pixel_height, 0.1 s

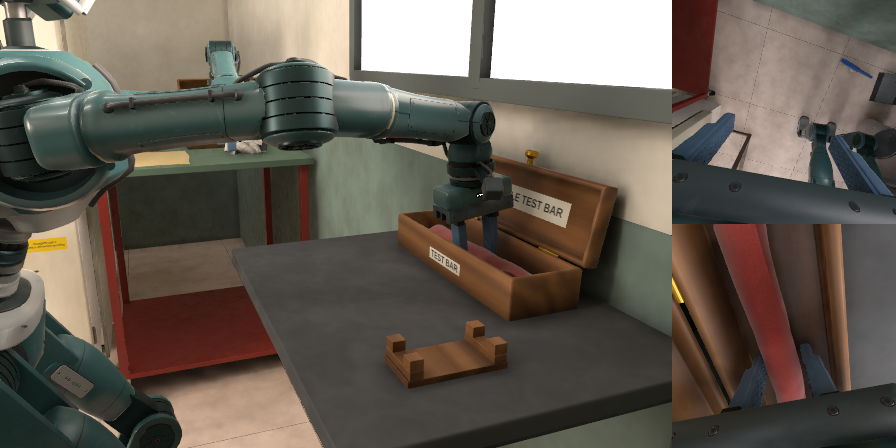R 216 301 825, 14 99 4, -93 14 -34, 39. L -271 205 1387, 0 100 0, 39 0 -92, 110. Base. Camera 328, 0 29 96, 100 1 0

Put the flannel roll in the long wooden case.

R474245043500500500500 L225142122 B500500500
